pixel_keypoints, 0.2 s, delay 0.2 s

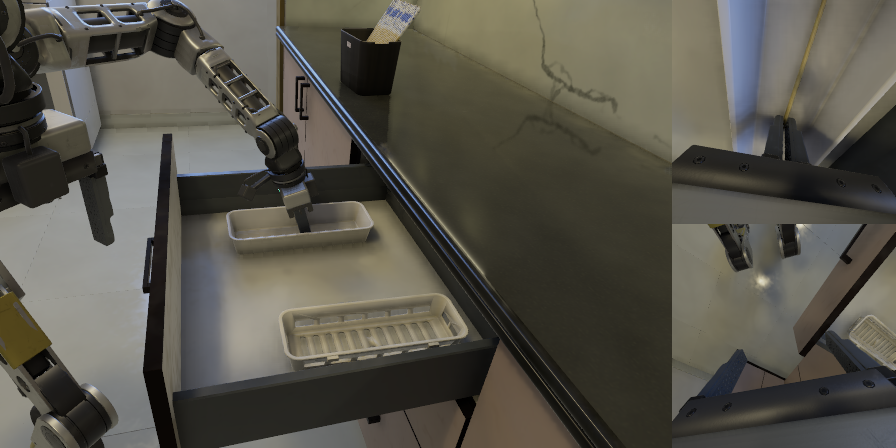R -258 34 414, -7 84 54, 49 -44 75, 110. L -63 11 949, 20 78 59, -27 -53 80, 5. Camera 544, 7 -84 -54

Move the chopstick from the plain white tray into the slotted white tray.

L453424492467495490469503495
